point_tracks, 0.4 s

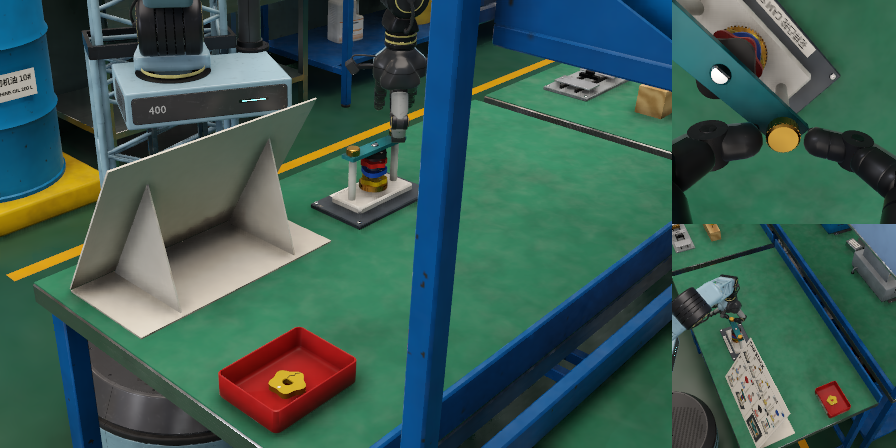R 119 -179 1740, -1 87 50, 1 -50 87, 30, tips 0 -28 158, 30 121 160, 0 25 160, -30 125 157. Base. Camera 1640, 2 -88 -47
0: (398.1, 73.4, 1.680)
1: (396.2, 136.8, 1.718)
2: (394.8, 126.5, 1.761)
3: (0.000, -0.028, 0.158)
4: (0.030, 0.121, 0.160)
5: (0.000, 0.025, 0.160)
6: (-0.030, 0.125, 0.157)
base: (0.000, 0.000, 0.000)

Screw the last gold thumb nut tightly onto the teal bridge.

0: (398.3, 73.5, 1.682)
1: (404.3, 135.5, 1.726)
2: (384.8, 128.1, 1.756)
3: (0.000, -0.029, 0.158)
4: (0.030, 0.123, 0.158)
6: (-0.030, 0.124, 0.158)
